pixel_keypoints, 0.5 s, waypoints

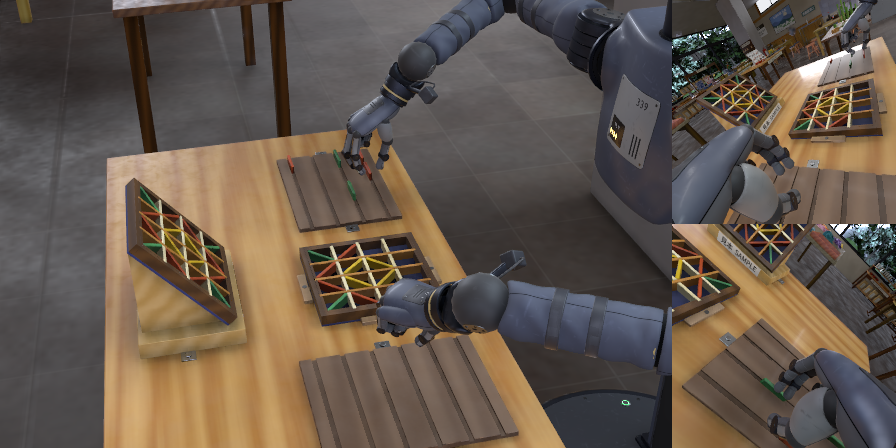R 67 -116 1827, 4 85 52, -95 19 -25, 24, tips 15 27 125, 24 66 125, 6 66 126, -10 40 66, -21 39 60. L 106 154 1338, -3 63 78, 73 55 -41, 24, tips 15 -27 124, 24 -66 125, 6 -66 126, -10 -40 66, -21 -39 60. Base. Camera 929, -3 -85 -53

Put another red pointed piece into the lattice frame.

R530317539542395537519399540t500500500i500500500m500500500r500500499l500500500 L580585500583669501562644499t500499500i500500500m500500500r500500500l500500500 B500500500
